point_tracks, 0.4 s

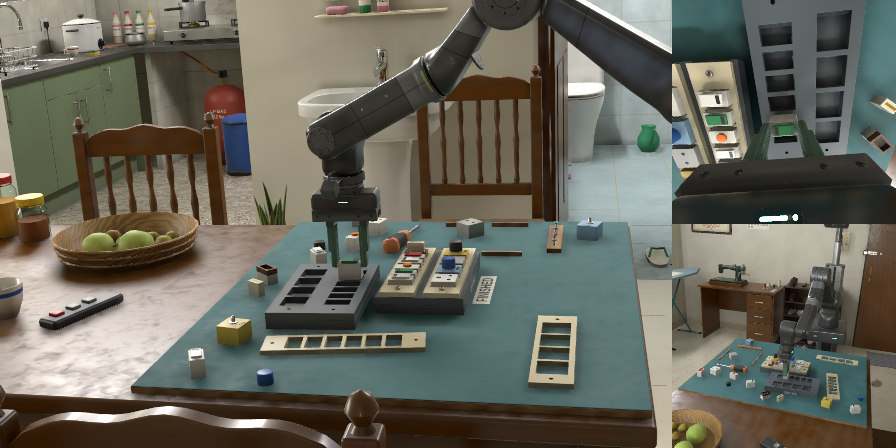R 24 60 1670, 7 96 26, -98 2 21, 39. Base. Camera 573, -7 -96 -26
0: (344.2, 190.2, 1.639)
1: (365.8, 258.2, 1.664)
2: (332.2, 258.5, 1.676)
base: (0.000, 0.000, 0.000)

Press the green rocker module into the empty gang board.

0: (344.7, 199.3, 1.643)
1: (355.3, 267.1, 1.672)
2: (343.7, 267.2, 1.676)
